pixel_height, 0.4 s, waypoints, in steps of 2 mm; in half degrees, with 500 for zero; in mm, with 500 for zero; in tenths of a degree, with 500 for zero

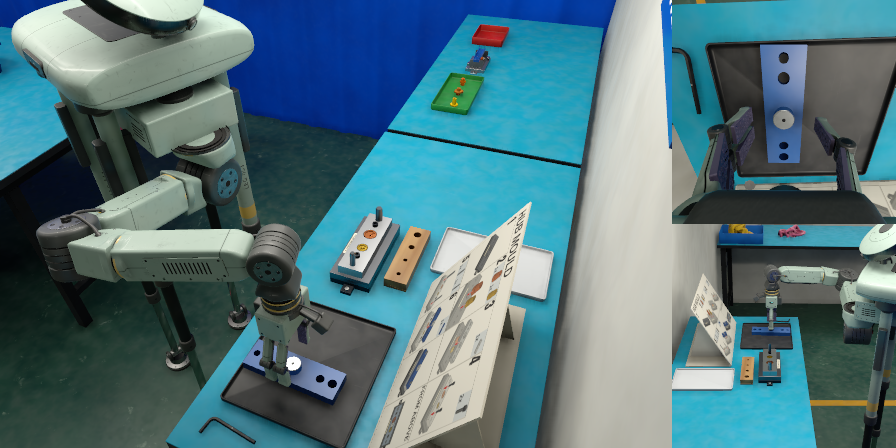R -112 760 533, 0 100 0, 44 0 90, 78. Base. Camera 1620, -3 65 76, 100 4 0

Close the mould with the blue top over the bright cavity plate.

R292364415500500500491 B500500500
